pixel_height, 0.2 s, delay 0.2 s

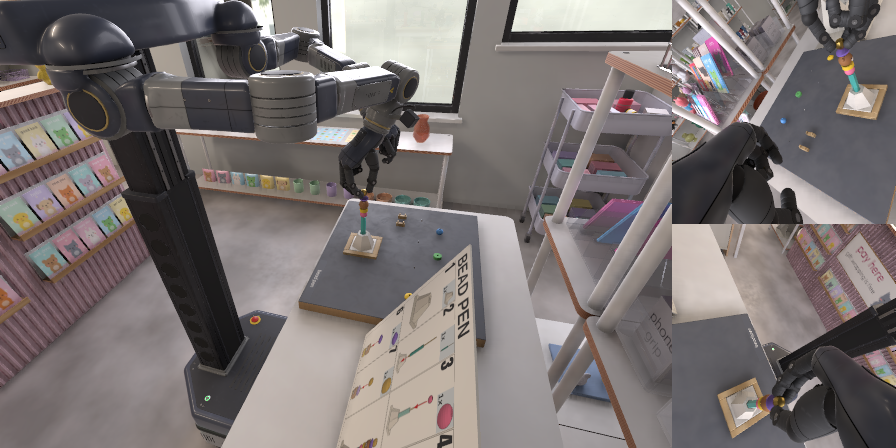R 49 385 680, 17 98 5, -94 18 -30, 9, tips 15 35 124, 24 59 125, 7 59 125, -10 41 60, -21 41 54. L 106 411 884, 0 100 0, -62 0 79, 18, tips 17 -24 106, 17 -70 108, 6 -43 74, -10 -40 66, -22 -39 60. Base. Camera 577, -2 58 82, 100 4 0

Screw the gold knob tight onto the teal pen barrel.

R363189192500599500491t500505499i500498500m499499499r500500500l501500500 L378161166500500500501t500500500i500500500m500500499r500500499l500500500 B500500500
